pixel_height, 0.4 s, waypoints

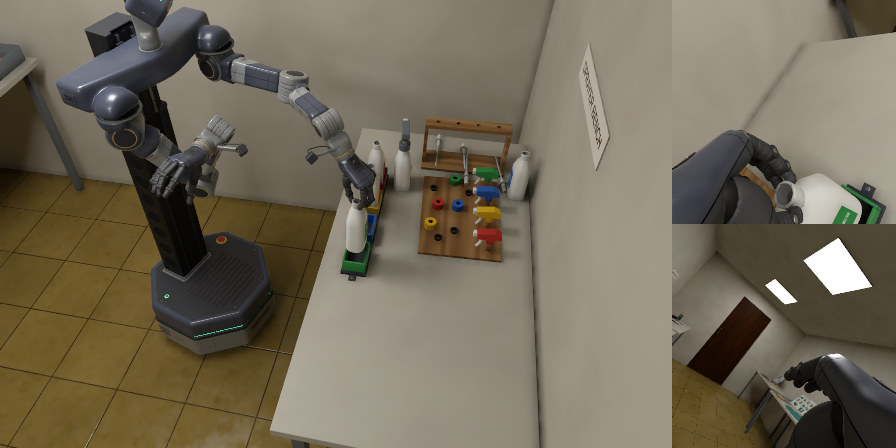R -427 942 1051, -32 65 -69, -27 -76 -59, 96, tips 15 -12 123, 21 106 124, 4 106 125, -13 107 122, -28 104 102. L 32 1074 1161, 0 100 0, -75 -1 66, 21, tips 15 -28 124, 23 -64 125, 7 -64 125, -10 -42 56, -22 -41 51. Base. Camera 1331, -2 71 71, 100 3 0

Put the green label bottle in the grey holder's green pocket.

R177196388500500500500 L356204250500499500485t501489497i499505498m500505498r500500500l500500500
